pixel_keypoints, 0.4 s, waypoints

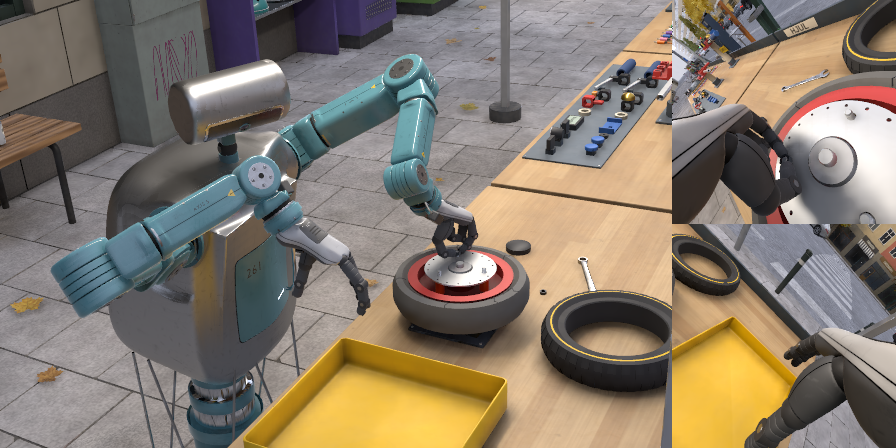R -9 116 1484, 8 89 44, 89 14 -43, 96, tips 15 -12 123, 21 106 124, 4 106 125. L 242 64 1883, 8 90 43, -82 30 -48, 2, tips 18 -34 106, 19 -57 108, 7 -45 63. Base. Camera 1020, -8 -90 -44

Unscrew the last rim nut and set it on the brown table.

R487507500461598500526617500t500500500i500500500 L616465499616549499619544500t500498499i501505498m500500500 B500500500
